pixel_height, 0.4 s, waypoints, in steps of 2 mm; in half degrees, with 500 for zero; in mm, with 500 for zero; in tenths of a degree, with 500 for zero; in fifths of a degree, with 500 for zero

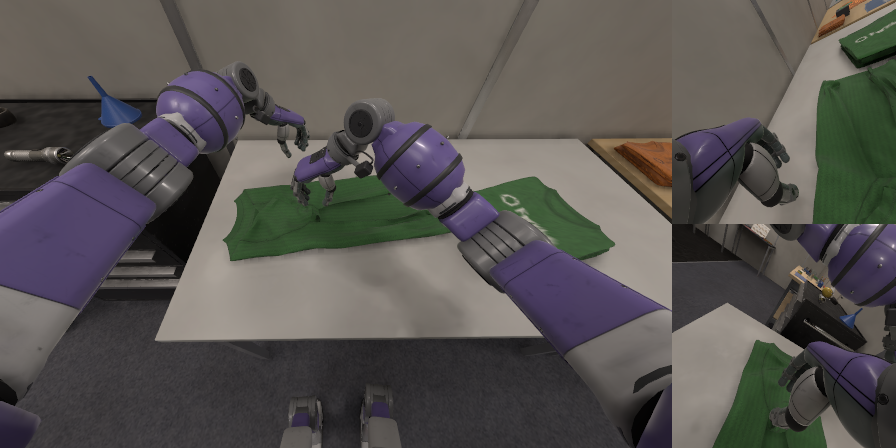R -48 398 358, 0 100 0, -99 0 12, 32, tips 15 23 124, 21 70 125, 4 71 125, -13 71 122. L -117 399 556, 0 100 0, -73 0 -68, 32, tips 15 -23 125, 21 -70 125, 4 -70 125, -13 -71 122. Base. Head 0 54. Camera 1358, 0 81 59, 100 0 0

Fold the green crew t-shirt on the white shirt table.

R315199480500500500501t500500500i500500500m500500500r500500500 L295149480500500500501t500500500i501500500m500499500r500500500 B511458474
